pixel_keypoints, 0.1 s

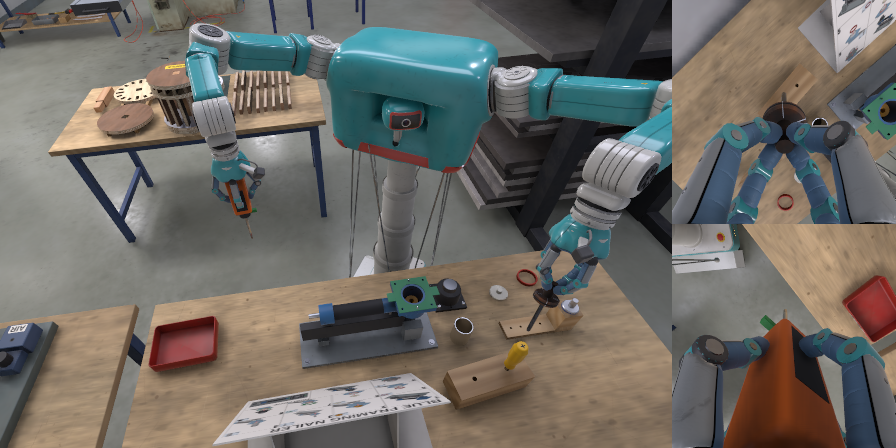R -231 -66 868, 4 68 74, -97 19 -13, 35, tips 0 -24 122, 24 0 122, 0 25 122, -24 0 122. L 375 103 622, -14 86 50, -97 -1 -24, 9, tips 0 12 122, 11 0 122, 0 -10 123, -11 0 123. Base. Camera 962, -5 -68 -73

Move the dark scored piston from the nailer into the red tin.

R391396498412454497395459500t500530482i458498466m501457465r542498467 L750497500712587502721587498t500486491i480502487m498521487r522502486 B487505441
